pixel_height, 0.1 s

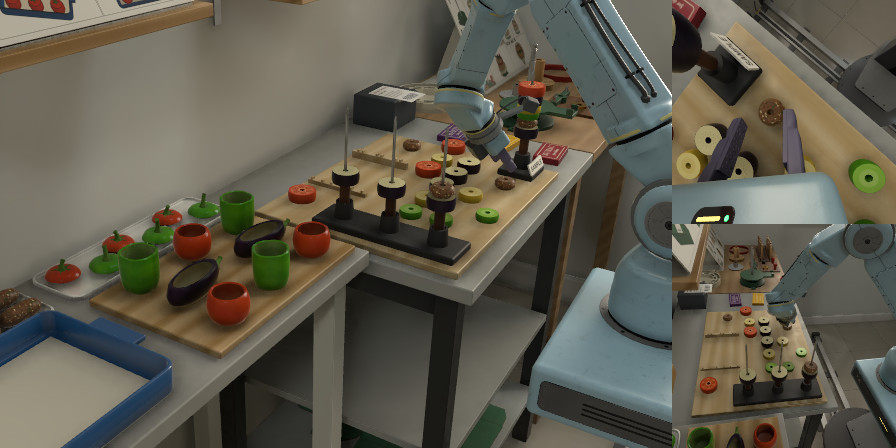R 338 563 1401, 58 79 22, 36 0 -93, 44. Camera 636, 1 45 90, 100 -2 0

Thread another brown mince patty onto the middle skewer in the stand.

R508168062500500500500
